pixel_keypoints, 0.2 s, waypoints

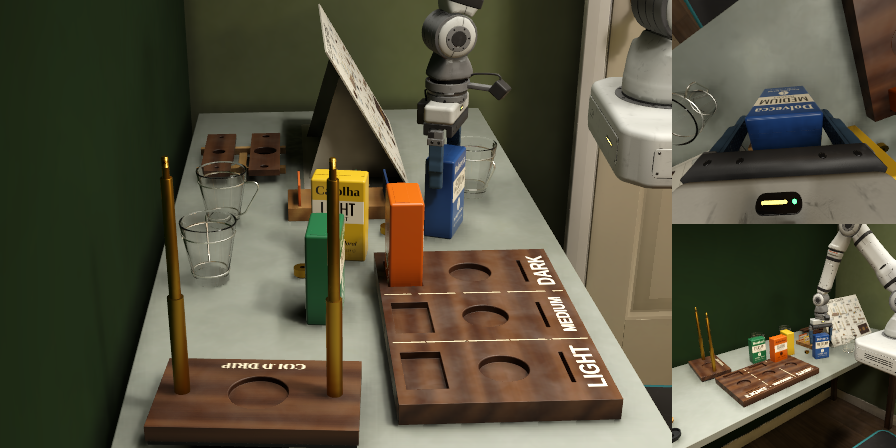R 177 -89 1689, 1 92 39, -34 37 -87, 102. Base. Camera 685, -1 -92 -39

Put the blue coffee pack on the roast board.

R610313501615403499597437502
